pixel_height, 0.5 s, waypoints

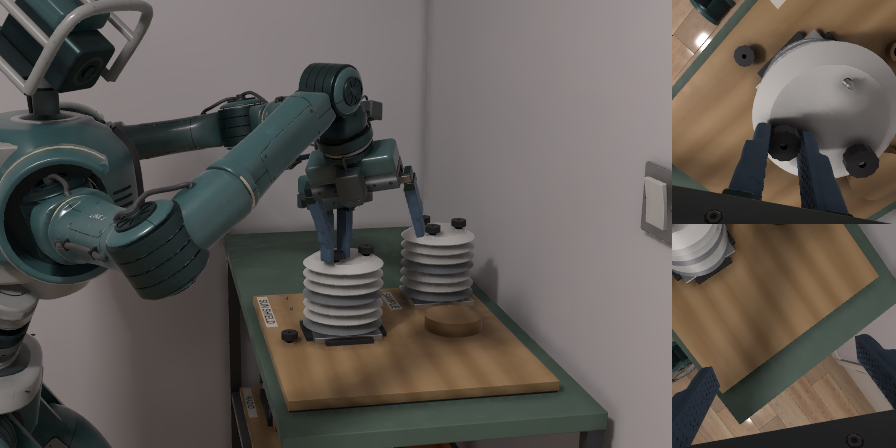R 49 341 1270, 26 92 30, 95 -20 -23, 110. L 1 426 1469, 0 100 -1, 73 0 69, 23. Base. Camera 582, 0 25 97, 100 0 0

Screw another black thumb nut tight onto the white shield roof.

R372231241500500500500 L335251156500400500511 B500500500
